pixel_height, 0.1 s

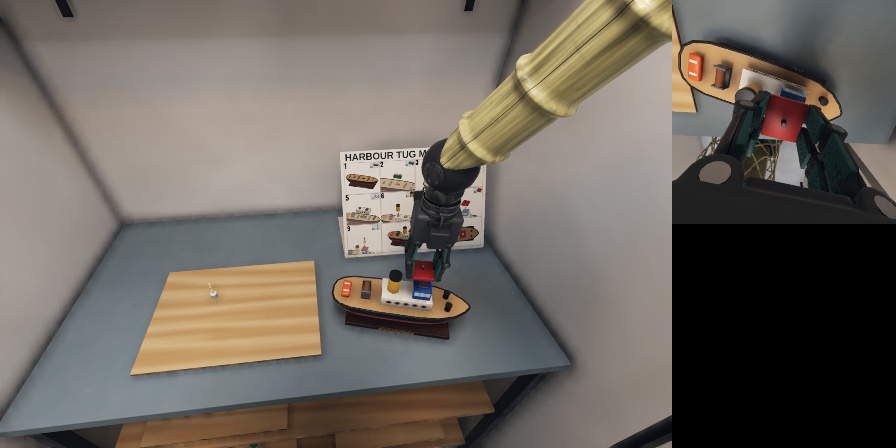R 179 475 426, 0 100 0, 99 0 -13, 43. Camera 660, 0 65 76, 100 0 0

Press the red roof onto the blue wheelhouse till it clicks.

R426271166500504499490
